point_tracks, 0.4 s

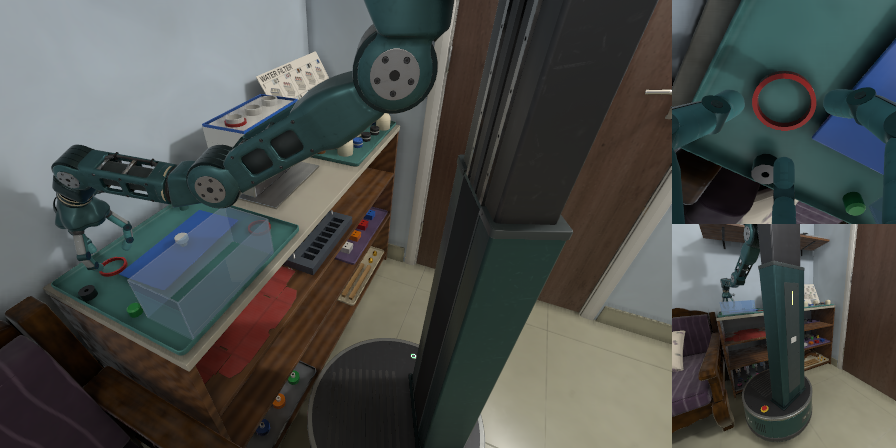R -529 65 802, 2 79 61, 93 21 -30, 67, tips 0 -42 152, 36 21 153, -36 21 153. Base. Camera 1362, -2 -79 -61
0: (79.5, 208.7, 0.729)
1: (90.0, 247.2, 0.815)
2: (117.9, 256.1, 0.789)
3: (0.000, -0.042, 0.152)
4: (0.036, 0.021, 0.153)
5: (-0.036, 0.021, 0.153)
base: (0.000, 0.000, 0.000)

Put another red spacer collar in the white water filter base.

0: (86.2, 218.5, 0.747)
1: (95.6, 255.1, 0.833)
2: (123.2, 264.3, 0.807)
4: (0.037, 0.021, 0.153)
